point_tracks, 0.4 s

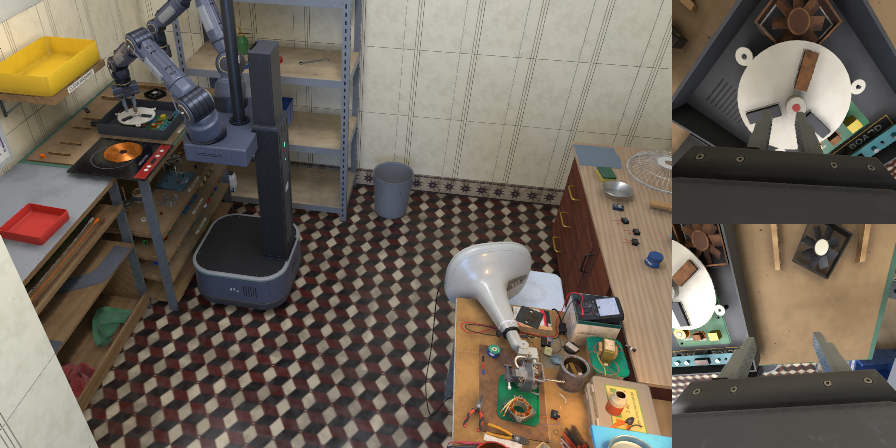R -824 -728 2755, -1 80 60, 18 -59 79, 72. L -944 -533 2635, 1 75 66, 88 -33 36, 28. Base. Camera 1316, 1 -79 -62
0: (159.4, 47.2, 2.682)
1: (159.7, 75.4, 2.718)
2: (167.6, 68.1, 2.791)
10: (123.1, 83.4, 2.555)
11: (135.0, 105.9, 2.643)
12: (124.5, 108.5, 2.626)
base: (0.000, 0.000, 0.000)

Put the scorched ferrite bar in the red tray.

0: (166.3, 37.1, 2.739)
1: (166.6, 64.9, 2.776)
2: (174.2, 57.8, 2.848)
10: (127.5, 79.2, 2.612)
11: (138.5, 102.5, 2.692)
12: (127.8, 104.0, 2.679)
